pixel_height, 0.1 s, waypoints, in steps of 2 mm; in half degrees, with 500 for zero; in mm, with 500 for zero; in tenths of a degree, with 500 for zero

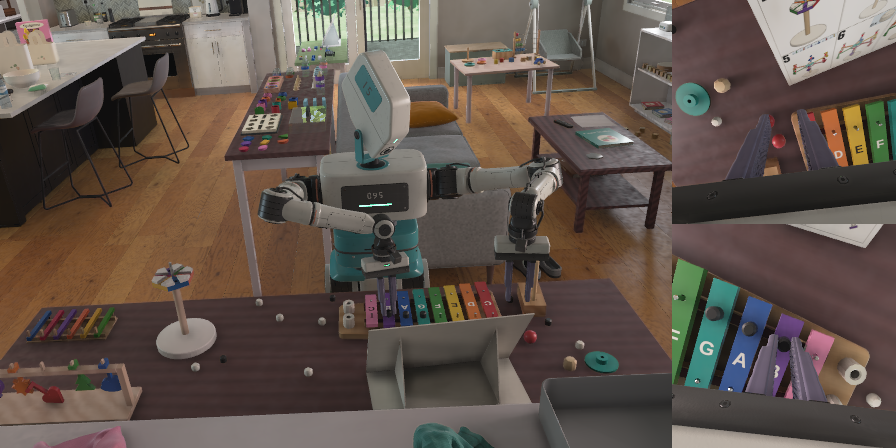R 83 1012 1441, 3 99 -14, -98 0 -19, 17. L 413 896 1308, 0 100 0, -99 0 17, 37. Base. Camera 1830, -3 45 89, 100 7 0

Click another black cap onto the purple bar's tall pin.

R388314401500500500484 L517294467 B501500500
